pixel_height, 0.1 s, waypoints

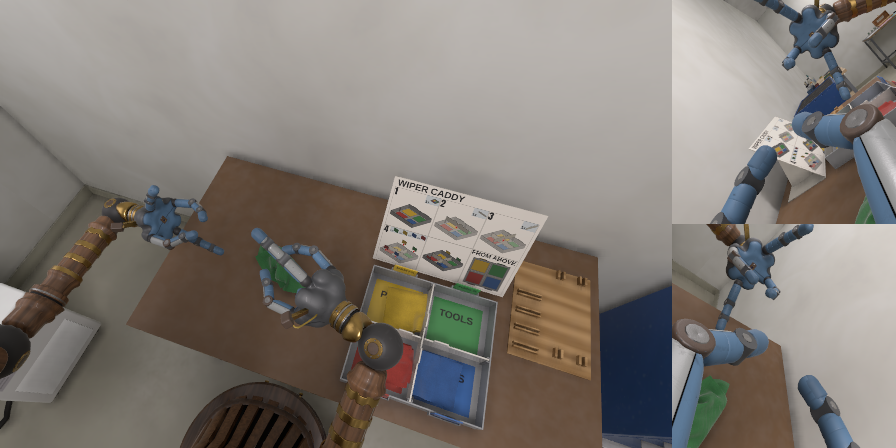R -126 728 296, -74 19 65, 64 -8 76, 46, tips 0 -33 179, 146 0 157, 0 33 179, -146 0 157. L -354 801 429, 92 -26 -29, -30 0 -95, 27, tips 0 24 179, 146 0 157, 0 -23 179, -146 0 158. Base. Camera 1090, 0 88 48, 100 0 0

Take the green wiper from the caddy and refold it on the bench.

R275260364500498501499t500500500i500500500m500499500r500500500 L195225290500500500501t500500500i500500500m499499500r501500500 B500501500
